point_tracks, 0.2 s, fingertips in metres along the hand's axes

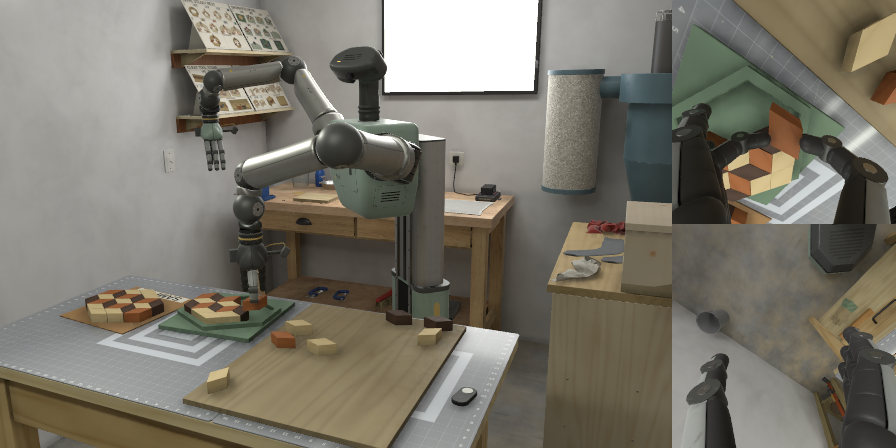R -442 -218 2215, 2 97 23, 33 21 -92, 126, tips 0 -75 145, 23 74 147, 0 74 147, -23 74 147. L -204 188 1534, 3 97 22, 14 22 -97, 29, tips 0 26 129, 23 -85 141, 0 -21 131, -23 -89 140. Base. Camera 1570, -2 -97 -23
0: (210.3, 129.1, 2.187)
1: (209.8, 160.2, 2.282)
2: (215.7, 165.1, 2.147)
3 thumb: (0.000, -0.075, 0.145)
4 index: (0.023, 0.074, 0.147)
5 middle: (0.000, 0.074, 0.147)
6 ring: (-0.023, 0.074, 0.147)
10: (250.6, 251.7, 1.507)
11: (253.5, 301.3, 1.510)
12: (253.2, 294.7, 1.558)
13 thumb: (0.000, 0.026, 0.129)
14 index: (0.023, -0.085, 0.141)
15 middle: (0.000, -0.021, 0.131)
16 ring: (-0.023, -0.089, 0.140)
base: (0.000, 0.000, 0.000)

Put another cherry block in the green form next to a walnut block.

0: (210.4, 129.1, 2.186)
1: (209.9, 160.1, 2.282)
2: (215.8, 165.1, 2.147)
10: (250.9, 252.2, 1.506)
11: (253.7, 300.8, 1.516)
12: (253.5, 296.1, 1.549)
13 thumb: (0.000, 0.022, 0.128)
14 index: (0.023, -0.086, 0.141)
15 middle: (0.000, -0.016, 0.129)
16 ring: (-0.023, -0.092, 0.138)
